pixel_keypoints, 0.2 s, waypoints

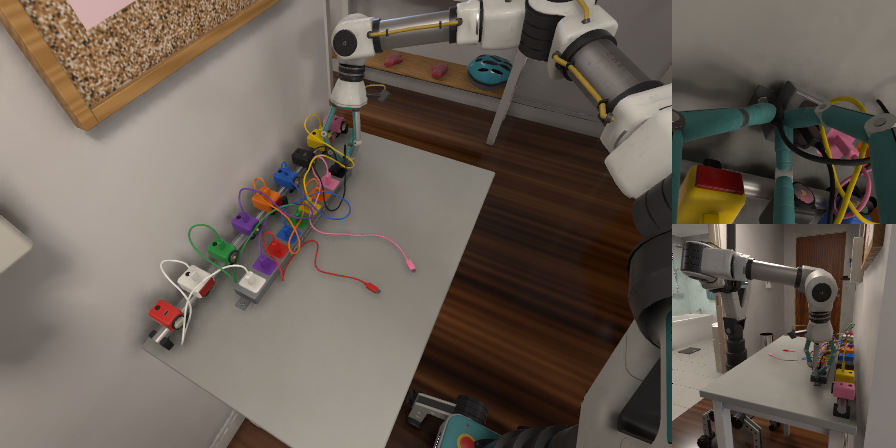R 18 -163 944, -7 81 58, -48 48 -73, 2, tips 0 -13 197, 3 2 195, -4 2 195. Base. Camera 681, -4 -62 -79

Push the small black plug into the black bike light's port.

R511331498512394512501405483t500530487i471483483m529483483 B500500500
